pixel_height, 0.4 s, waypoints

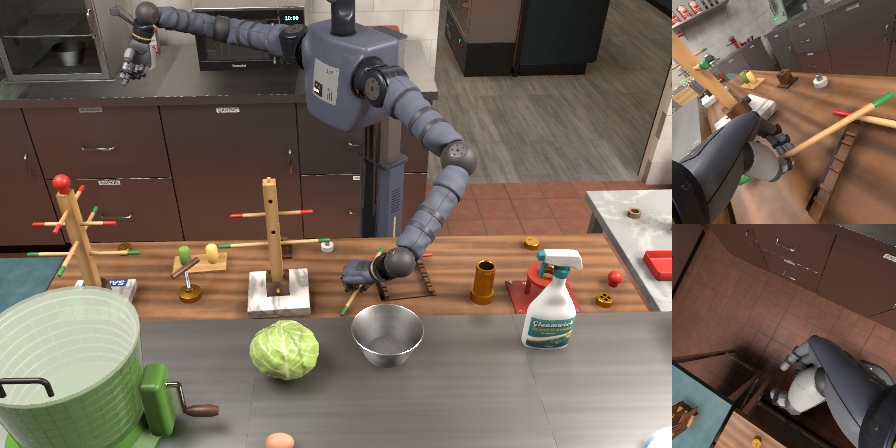R -697 771 1930, -35 63 -69, -15 69 70, 18, tips 15 23 124, 15 70 125, 7 43 74, -10 40 66, -21 39 59. L 40 1100 1277, -5 96 26, 89 16 -43, 6, tips 15 -36 124, 24 -57 125, 7 -56 126, -10 -41 60, -21 -40 54. Base. Camera 1127, -1 57 82, 100 2 0

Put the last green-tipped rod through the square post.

R123078356500500500501t500501500i500499500m500500500r500500500l500500500 L358270088498499495494t501493498i499502499m499503498r500500500l500499499 B500500500
